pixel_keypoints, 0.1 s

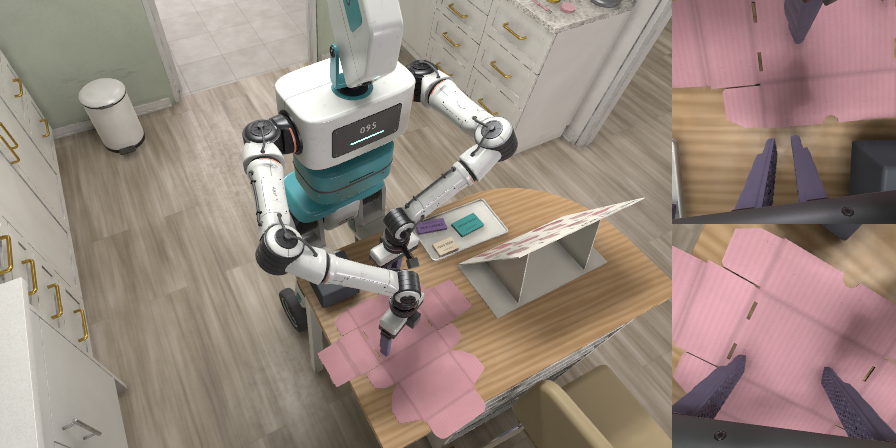R 165 301 1229, 3 62 79, 63 -62 46, 102. L 155 149 1324, 0 59 81, -84 45 -32, 20. Base. Camera 1183, 1 -59 -81

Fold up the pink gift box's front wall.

R562637513544695509570643513 L557547506547585506557575506 B500500500
